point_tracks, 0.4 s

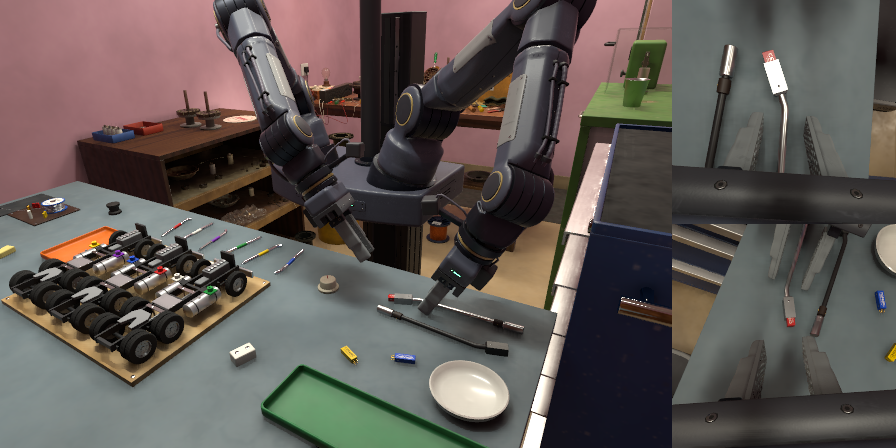R 47 44 722, 57 82 5, -21 21 -95, 32. L 156 122 700, -36 71 60, 52 -38 76, 36. Camera 426, -4 -91 -42
0: (321.7, 190.3, 0.716)
1: (365.1, 245.2, 0.747)
2: (360.4, 253.5, 0.697)
10: (471.9, 248.2, 0.627)
11: (436.8, 289.5, 0.721)
12: (424.6, 307.1, 0.678)

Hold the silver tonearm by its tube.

0: (321.6, 190.6, 0.715)
1: (365.0, 245.4, 0.746)
2: (360.5, 253.8, 0.697)
10: (471.8, 248.9, 0.627)
11: (432.9, 295.5, 0.708)
12: (428.5, 301.9, 0.692)
